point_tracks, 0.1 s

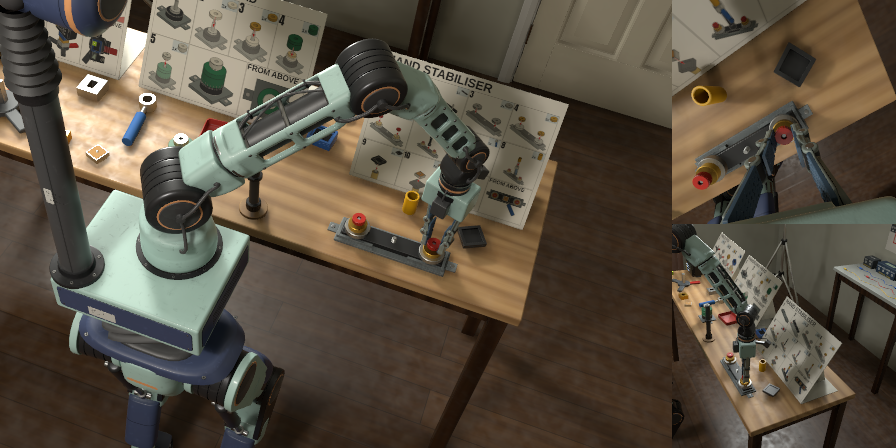R 212 34 1748, -11 62 78, 81 50 -29, 28. Base. Camera 1425, 11 -62 -77
0: (446.6, 202.9, 1.654)
1: (425.2, 233.1, 1.755)
2: (444.2, 244.6, 1.741)
base: (0.000, 0.000, 0.000)

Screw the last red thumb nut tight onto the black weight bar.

0: (445.8, 203.3, 1.656)
1: (431.6, 236.1, 1.754)
2: (436.2, 243.2, 1.743)
